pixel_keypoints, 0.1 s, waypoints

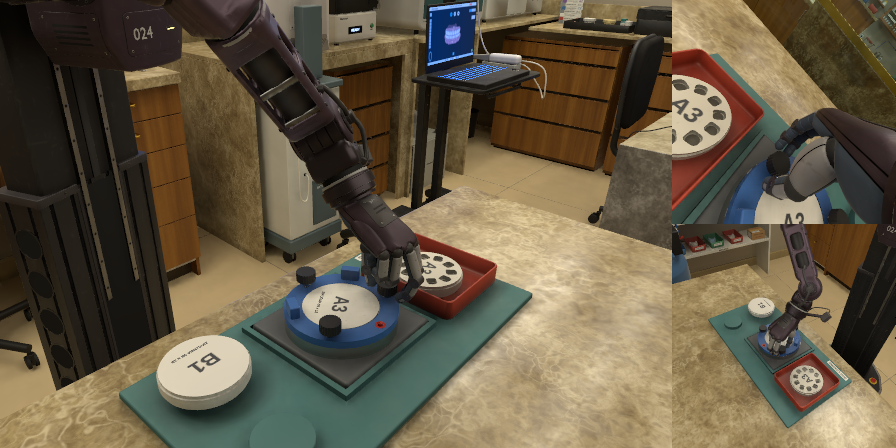R 64 75 659, -2 89 45, 79 29 -54, 32, tips 13 17 105, 20 61 105, 6 62 105, -8 34 55, -18 33 50. Base. Camera 427, 0 -89 -45

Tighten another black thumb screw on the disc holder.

R557457498529583491573597505t500499500i500500500m500501500r500500499l500500499 B500500500
